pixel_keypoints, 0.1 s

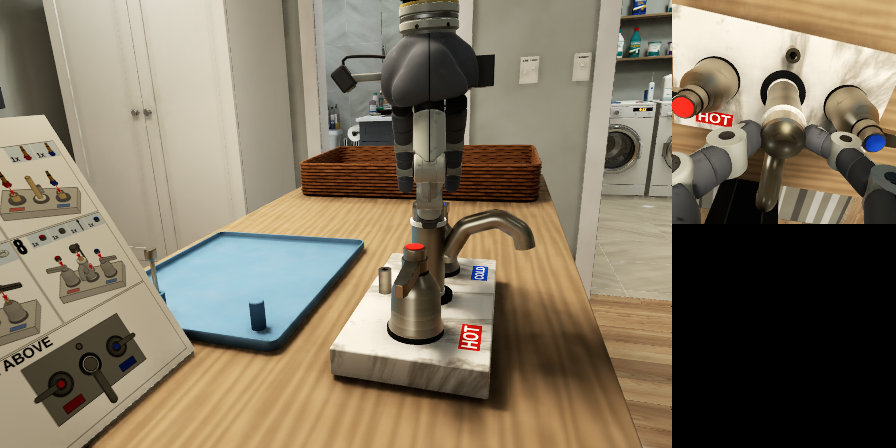R 105 -26 529, 6 96 28, 18 -29 94, 28, tips 0 -28 175, 30 105 171, 0 24 178, -30 106 171. Base. Camera 1117, -5 -96 -28

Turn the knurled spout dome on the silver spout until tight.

R591298501585468520597457483t500519493i500492505m500471488r500492504 B500500500
